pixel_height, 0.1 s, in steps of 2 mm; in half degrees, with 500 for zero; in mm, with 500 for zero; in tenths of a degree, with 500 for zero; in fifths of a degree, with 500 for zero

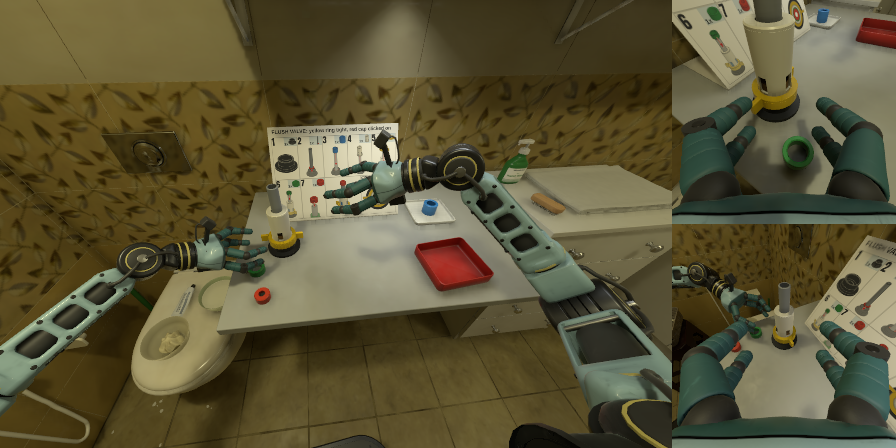R 13 262 405, -86 41 31, 34 0 94, 74, tips 19 -46 131, 19 45 131, -19 46 131, -19 -46 131. L -216 429 397, 70 42 58, 63 1 -77, 66, tips 19 41 132, 19 -41 131, -19 -41 131, -19 41 131. Base. Head -11 41. Camera 1322, 0 66 75, 100 0 0

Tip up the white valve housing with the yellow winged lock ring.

R341189530500500500501t500500500i500500500m500500500r500500500 L251243447506490492500t500500500i500499500m500500500r500500500 B500500500
